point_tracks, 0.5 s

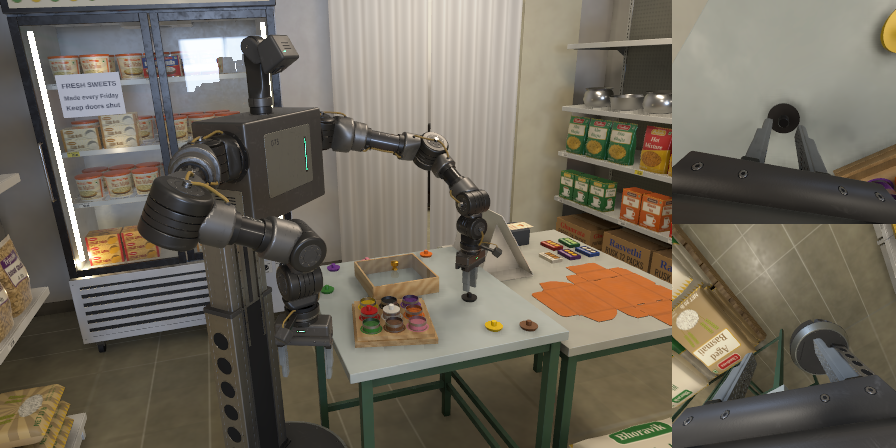R -60 304 1031, 5 95 32, -99 1 14, 80. L 443 204 1645, 5 95 31, -70 26 -66, 32. Camera 786, -5 -95 -31
0: (301.9, 318.3, 0.993)
1: (330.1, 370.3, 1.024)
2: (282.8, 368.7, 1.038)
10: (469.8, 250.8, 1.608)
11: (464.5, 287.2, 1.628)
12: (472.8, 281.8, 1.663)

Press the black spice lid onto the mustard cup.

0: (301.9, 318.3, 0.993)
1: (330.2, 370.3, 1.024)
2: (282.8, 368.7, 1.038)
10: (469.6, 258.7, 1.616)
11: (464.4, 294.8, 1.637)
12: (472.6, 289.3, 1.671)
